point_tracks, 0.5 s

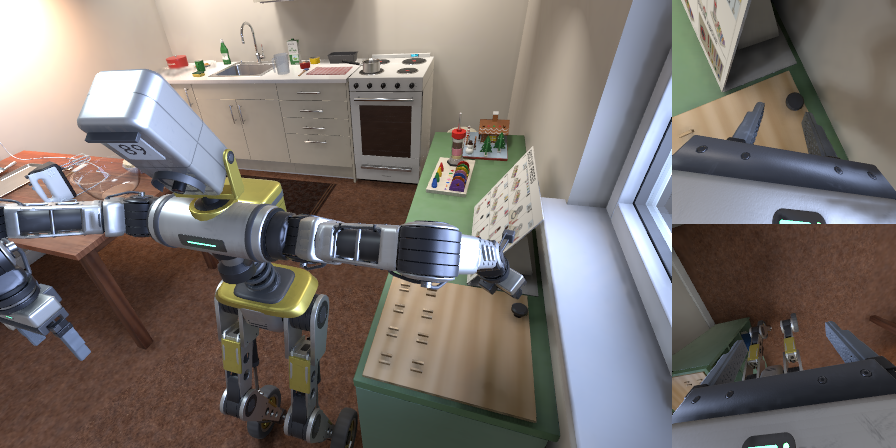R -513 223 676, 10 80 59, -94 -12 32, 110. L 424 157 913, 54 43 72, 56 45 -70, 54. Base. Camera 831, -10 -80 -59
0: (17.8, 299.4, 0.605)
1: (82.8, 351.6, 0.655)
2: (33.7, 336.0, 0.697)
10: (493.6, 269.4, 0.827)
11: (518.2, 294.4, 0.888)
12: (492.1, 277.7, 0.939)
base: (0.000, 0.000, 0.000)

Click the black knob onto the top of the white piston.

0: (17.8, 299.5, 0.605)
1: (82.8, 351.7, 0.655)
2: (33.7, 336.1, 0.696)
10: (503.2, 284.6, 0.852)
11: (527.9, 300.4, 0.919)
12: (500.4, 285.4, 0.967)
